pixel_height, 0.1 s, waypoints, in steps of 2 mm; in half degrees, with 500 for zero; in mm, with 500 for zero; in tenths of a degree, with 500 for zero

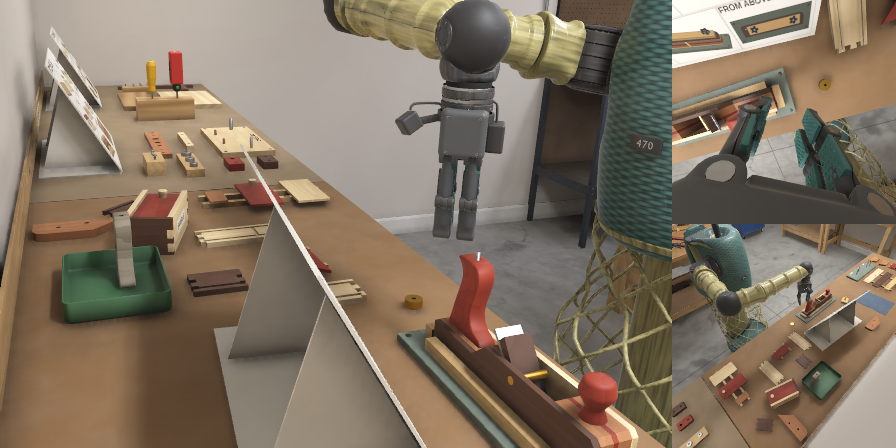R 166 285 833, 0 100 0, 23 0 97, 43. Base. Camera 1324, 1 34 94, 100 -3 0

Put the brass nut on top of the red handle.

R444212518500451500500 B500500500
